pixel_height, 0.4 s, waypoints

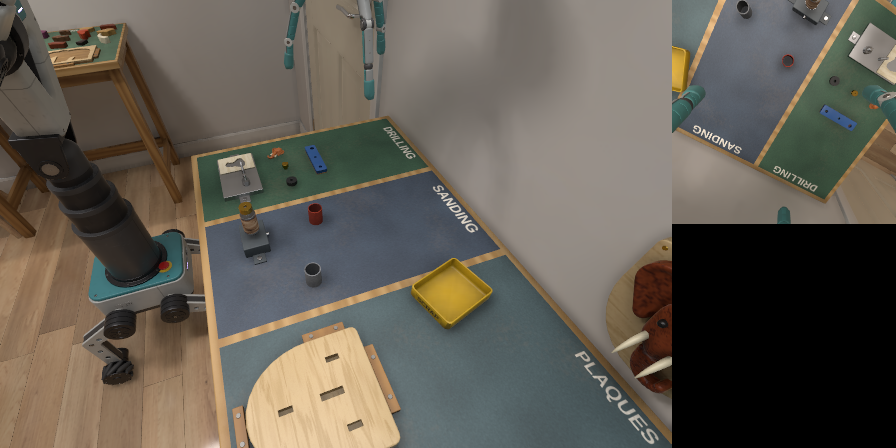R 12 233 569, 0 100 0, -33 0 94, 175, tips 0 -96 200, 83 48 200, -83 48 200. Base. Camera 534, -1 73 68, 100 2 0

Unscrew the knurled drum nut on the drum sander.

R323081285500535500479t500514500i488493500m512493500 B500499500
